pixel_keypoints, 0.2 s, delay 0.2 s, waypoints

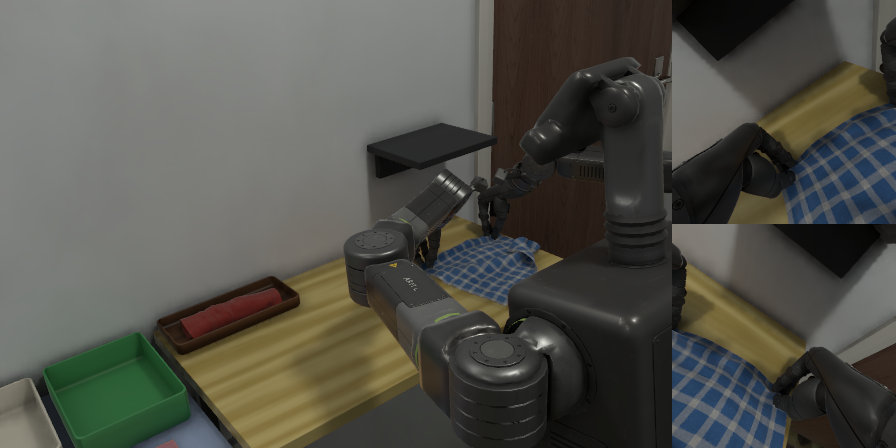R 352 18 1486, 0 93 37, -56 -31 77, 0, tips 15 37 125, 24 50 126, 7 53 125, -10 40 66, -22 39 60. L 190 76 1390, 15 88 45, 56 30 -77, 0, tips 15 -36 125, 24 -51 126, 6 -52 125, -10 -40 66, -21 -39 59. Base. Camera 672, -8 -91 -41

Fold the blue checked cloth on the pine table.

R660432494659509494653505494t501513496i498493498m499494499r500500498l501500497 L585473495592551496588548493t500489498i499507498m500506499r500500499l500500500 B500499500
